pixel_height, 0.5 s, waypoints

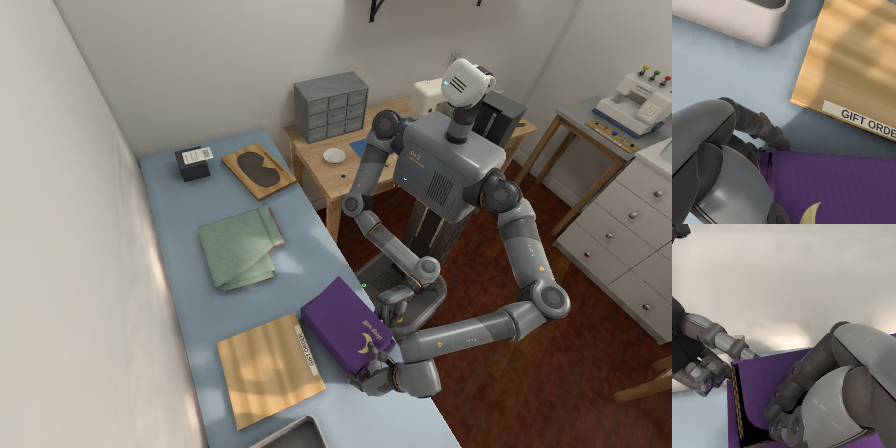R 206 955 378, -22 59 -78, -92 -39 -4, 0, tips 13 40 123, 23 46 123, 6 44 69, -13 41 62. L 132 958 283, -23 60 76, 45 -63 63, 55, tips 17 3 124, 28 -95 125, 6 -44 74, -13 -41 66. Base. Camera 1046, 5 78 62, 100 -6 0

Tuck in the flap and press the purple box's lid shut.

R386327088500500500500t504514496i500492497m500500497r500501497 L361362076478503512477t500485501i499515501m500500494r500500494 B500500500
